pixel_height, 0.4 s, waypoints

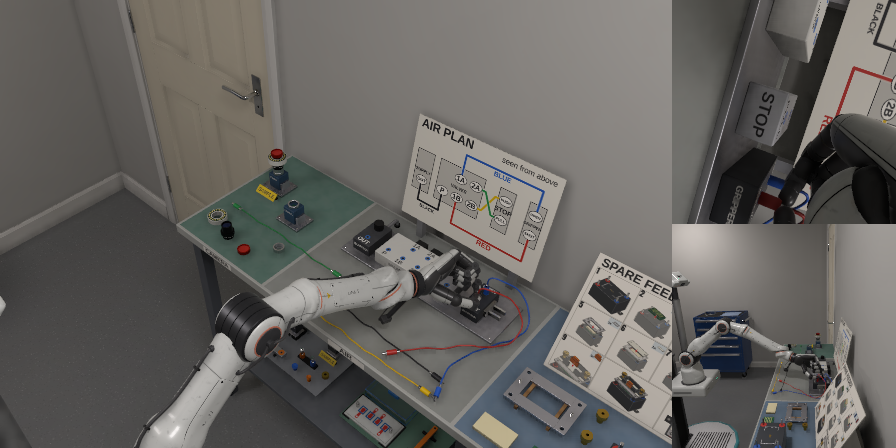R 345 1238 1121, 90 38 -22, 24 -1 97, 0, tips 24 55 154, 26 78 156, 9 63 90, -14 59 80, -31 59 73. Base. Camera 1307, -1 66 75, 100 1 0

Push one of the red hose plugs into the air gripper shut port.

R482294072498500501500t504517491i504482490m500501500r499501499l501500500 B500500500
